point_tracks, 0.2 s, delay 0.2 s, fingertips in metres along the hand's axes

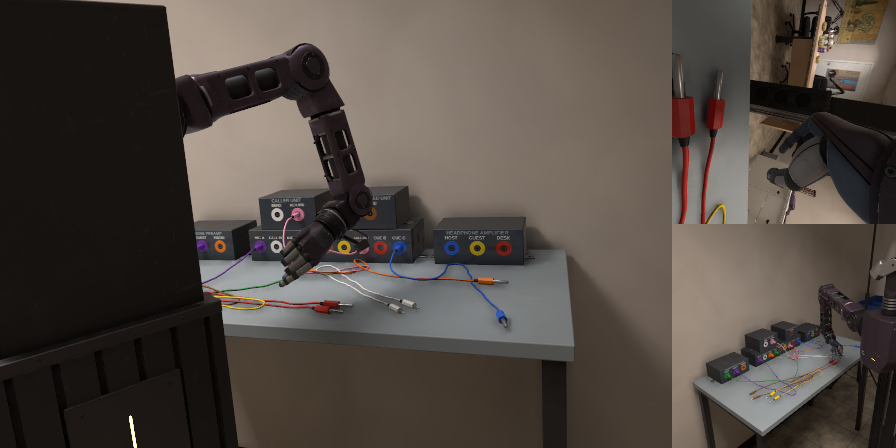R -92 101 1030, -72 67 18, -6 20 -98, 13, tips 13 21 105, 13 57 105, 5 37 62, -8 34 56, -18 33 50. Base. Camera 363, -8 -98 -19
0: (332.2, 234.8, 1.008)
1: (286.4, 275.3, 1.046)
2: (283.7, 280.6, 1.013)
3 thumb: (0.013, 0.021, 0.105)
4 index: (0.013, 0.057, 0.105)
5 middle: (0.005, 0.037, 0.062)
6 ring: (-0.008, 0.034, 0.056)
7 little: (-0.018, 0.033, 0.050)
base: (0.000, 0.000, 0.000)

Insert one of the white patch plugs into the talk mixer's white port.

0: (350.5, 234.3, 1.006)
1: (301.9, 279.7, 1.015)
2: (305.5, 284.7, 0.983)
4 index: (0.013, 0.058, 0.105)
6 ring: (-0.008, 0.034, 0.055)
7 little: (-0.018, 0.033, 0.049)
